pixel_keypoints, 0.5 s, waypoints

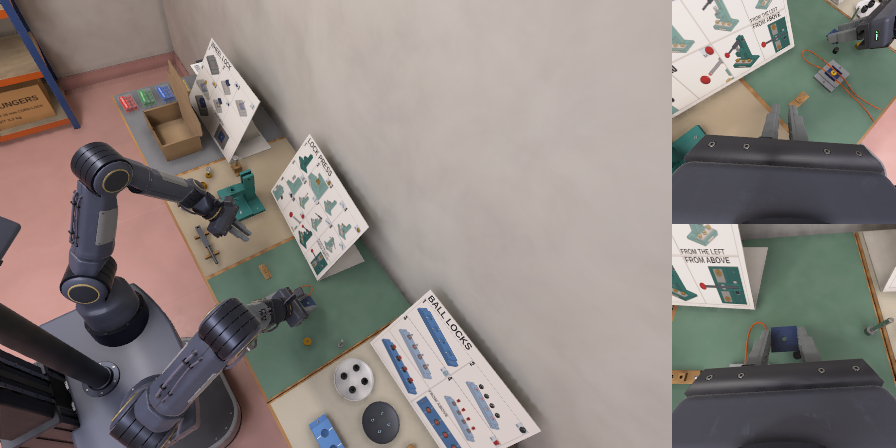R -90 250 1246, 49 3 87, 60 72 -36, 38. L -293 37 1267, 59 57 57, -24 80 -55, 12. Base. Camera 1253, 12 -53 -84

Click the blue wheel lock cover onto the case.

R413628493437615488441623499 L381484500 B500500500
